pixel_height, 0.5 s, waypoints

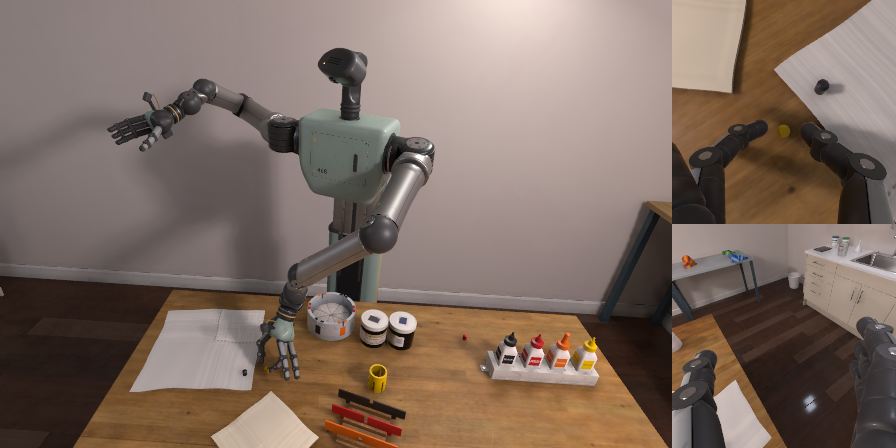R -602 399 1177, -56 34 -75, -81 -3 59, 126, tips 0 -75 145, 23 74 147, 0 74 147, -23 74 147. L -163 972 857, -33 82 -48, -76 7 64, 30, tips 0 24 145, 23 -102 129, 0 -23 147, -23 -103 129. Base. Camera 1007, 2 49 87, 100 -5 0

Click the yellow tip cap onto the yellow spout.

R129140608 L267365022500500500499t500499500i500501501m500501500r500500500 B500500500
